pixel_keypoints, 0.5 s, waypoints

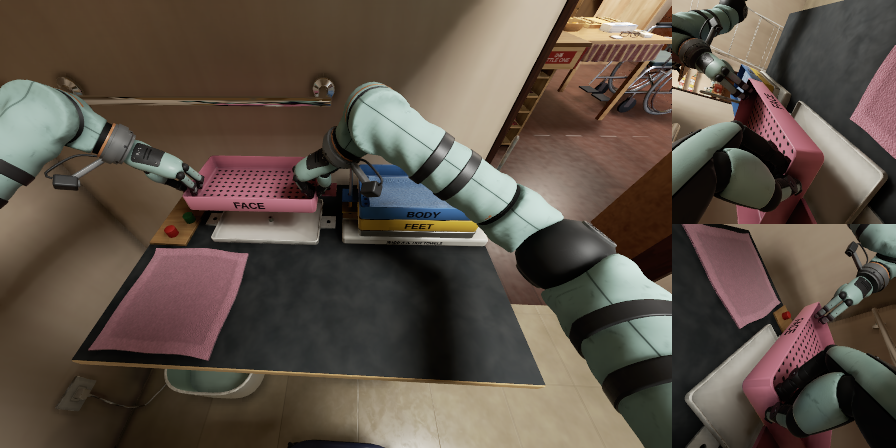R -40 -62 484, 3 38 92, -100 -3 4, 0, tips 12 34 104, 18 43 105, 2 44 105. L -295 -69 496, 3 38 93, -100 -3 5, 0, tips 13 -37 103, 18 -46 105, 4 -47 105. Base. Head 3 32. Camera 470, -1 -66 -75

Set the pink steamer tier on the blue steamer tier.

R476248167492364256479364257t507535477i497476486m503487493 L254250181321361264333361264t505469479i498523487m501513493 B500500500 E500499
